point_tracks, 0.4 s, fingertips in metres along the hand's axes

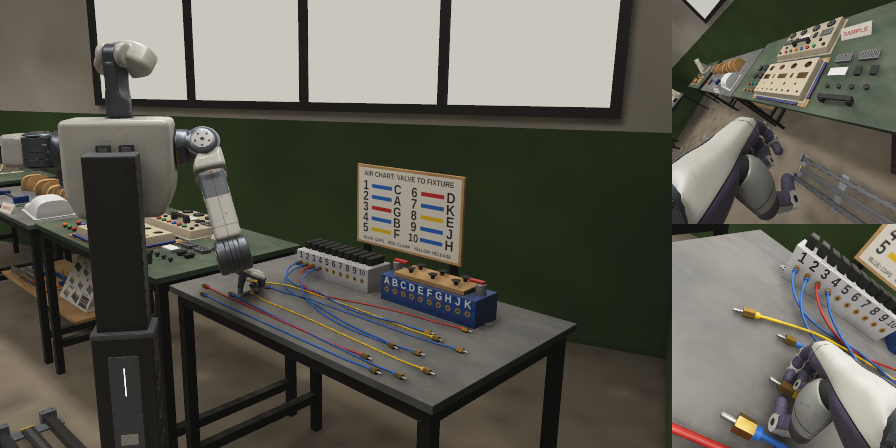R -297 252 2169, -7 95 31, 75 -15 64, 11, tips 17 26 106, 18 62 108, 6 44 74, -10 41 66, -21 39 60. L -926 -89 2213, 0 97 23, 15 22 -96, 15, tips 17 -25 106, 17 -68 107, 6 -43 74, -10 -40 66, -21 -39 60. Base. Camera 728, 0 -97 -22
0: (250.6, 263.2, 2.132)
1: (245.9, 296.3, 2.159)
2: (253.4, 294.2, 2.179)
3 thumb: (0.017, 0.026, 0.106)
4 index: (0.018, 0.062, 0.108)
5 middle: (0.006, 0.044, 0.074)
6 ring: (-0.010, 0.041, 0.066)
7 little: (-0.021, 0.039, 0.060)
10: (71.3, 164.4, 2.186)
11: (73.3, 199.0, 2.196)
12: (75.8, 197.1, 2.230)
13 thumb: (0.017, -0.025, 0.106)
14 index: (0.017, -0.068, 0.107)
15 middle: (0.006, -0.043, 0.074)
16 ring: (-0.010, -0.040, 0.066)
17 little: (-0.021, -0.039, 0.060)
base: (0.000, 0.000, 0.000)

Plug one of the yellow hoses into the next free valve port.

0: (251.1, 264.3, 2.131)
1: (247.7, 297.0, 2.160)
2: (252.6, 295.7, 2.173)
3 thumb: (0.021, 0.054, 0.092)
4 index: (0.024, 0.037, 0.090)
5 middle: (0.006, 0.044, 0.071)
6 ring: (-0.010, 0.041, 0.063)
7 little: (-0.020, 0.040, 0.056)
10: (71.4, 164.5, 2.185)
11: (73.4, 199.0, 2.195)
12: (75.9, 197.2, 2.229)
13 thumb: (0.016, -0.025, 0.106)
14 index: (0.017, -0.069, 0.107)
15 middle: (0.006, -0.044, 0.075)
